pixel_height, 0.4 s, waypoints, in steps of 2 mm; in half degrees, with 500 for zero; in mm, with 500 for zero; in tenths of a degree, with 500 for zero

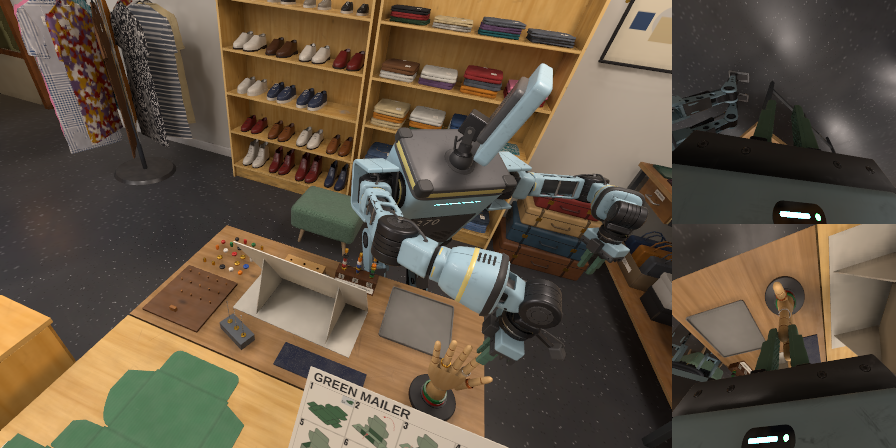R 406 662 418, -14 99 7, -40 0 -92, 14. L 884 673 761, 0 100 -1, 24 -1 -97, 23. Base. Camera 1703, 6 60 80, 100 -10 0

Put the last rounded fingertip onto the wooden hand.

R483353522500500500515 L585266515 B500500500
